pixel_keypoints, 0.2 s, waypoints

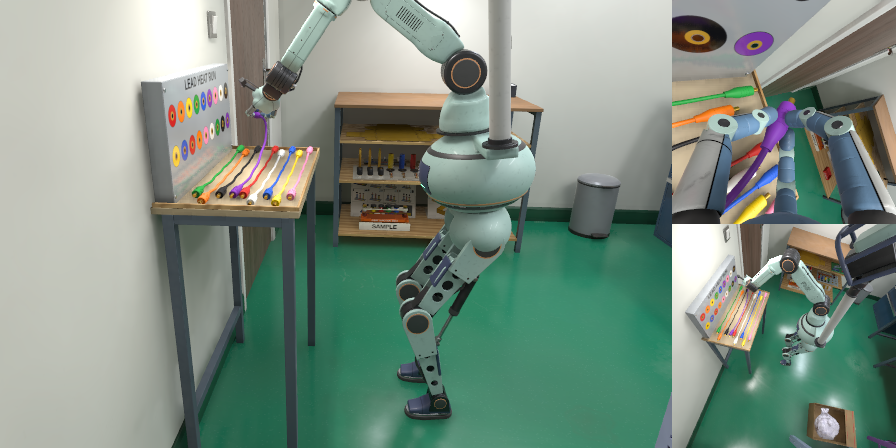R -267 -378 1736, -42 22 88, 73 -50 47, 13, tips 0 -16 146, 9 5 143, -13 12 146. Base. Camera 1245, 1 -93 -36

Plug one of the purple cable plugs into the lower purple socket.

R437306508418329502422326500t500519490i483490488m522484485 B500500500
